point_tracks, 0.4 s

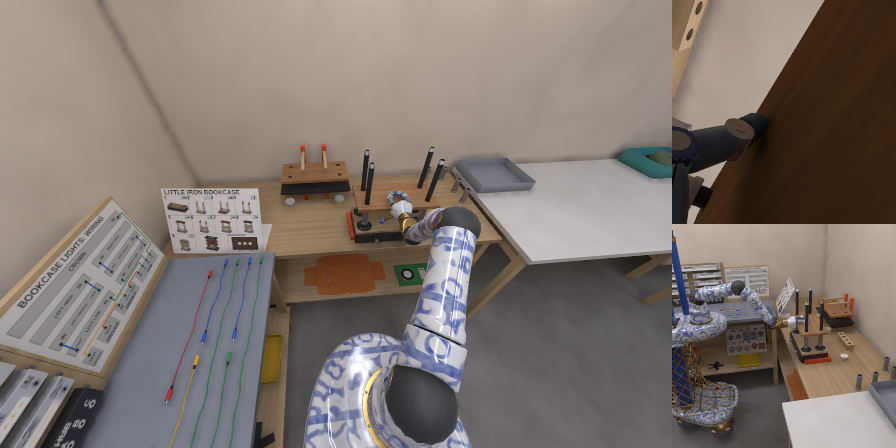R 263 -131 1010, -9 -69 71, 0 -72 -70, 6, tips 0 -19 146, 5 5 144, -4 5 146. Base. Head -6 46. Camera 1609, 0 -70 -72
0: (401.5, 211.5, 0.925)
1: (392.9, 196.3, 1.019)
2: (393.9, 191.6, 1.001)
3: (0.000, -0.019, 0.146)
4: (0.005, 0.005, 0.144)
5: (-0.004, 0.005, 0.146)
base: (0.000, 0.000, 0.000)
head: (-0.100, 0.798)

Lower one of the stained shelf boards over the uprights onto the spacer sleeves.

0: (400.5, 215.1, 0.938)
1: (391.4, 202.5, 1.044)
2: (393.6, 192.4, 1.004)
3: (0.000, 0.014, 0.125)
4: (-0.028, -0.016, 0.110)
5: (0.030, -0.018, 0.108)
